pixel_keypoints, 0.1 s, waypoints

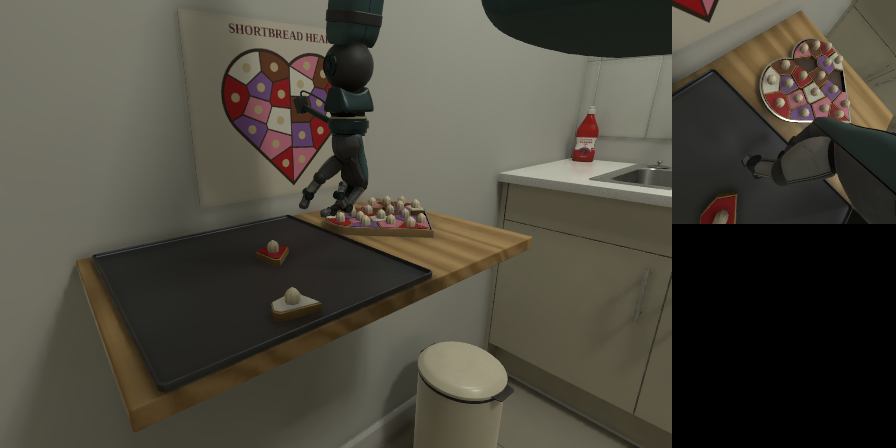R -15 -15 644, -45 88 -13, 61 42 68, 0, tips 58 27 118, 20 43 117, 5 40 64. Base. Camera 234, -1 -96 -30

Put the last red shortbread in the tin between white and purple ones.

R503399449465491446473498447t499500500i500499500m500500500 B500500500
